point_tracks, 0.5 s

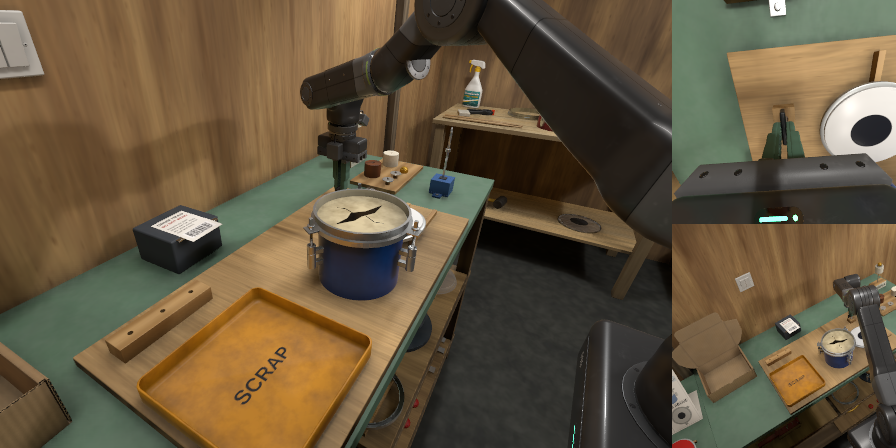R 12 -99 888, -2 87 49, 86 27 -44, 7. Base. Camera 1230, 2 -87 -49
0: (341.4, 135.8, 0.829)
1: (335.3, 182.3, 0.894)
2: (344.6, 184.6, 0.882)
base: (0.000, 0.000, 0.000)

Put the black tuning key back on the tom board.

0: (341.4, 136.0, 0.829)
1: (332.5, 181.7, 0.898)
2: (347.7, 185.5, 0.879)
